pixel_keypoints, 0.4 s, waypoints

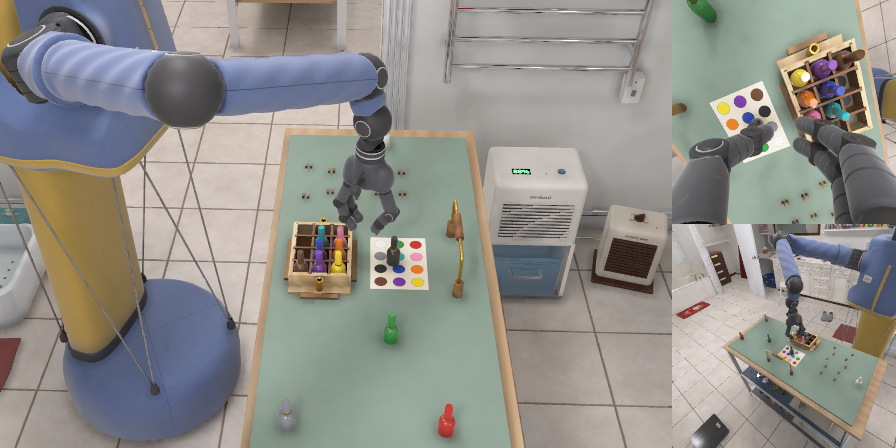R 64 -5 1793, -3 75 66, -89 -32 33, 26, tips 0 -25 177, 15 24 178, -15 23 178. Base. Camera 1309, 0 -75 -66

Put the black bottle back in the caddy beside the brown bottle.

R559434506564507500550488510t500500500i500500500m500499500 B500500500
